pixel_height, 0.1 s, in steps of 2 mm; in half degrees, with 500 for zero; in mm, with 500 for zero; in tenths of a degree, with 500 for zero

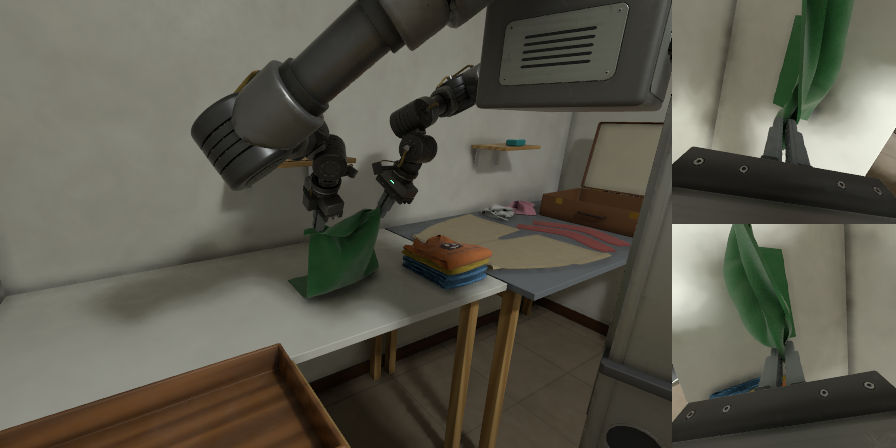R 126 255 952, -38 87 30, -50 -47 73, 6. L -43 256 833, -14 85 51, 49 50 -71, 6. Base. Camera 1234, 0 29 96, 100 0 0

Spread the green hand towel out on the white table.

R385215484502510501499 L318226484498509502501 B500500500
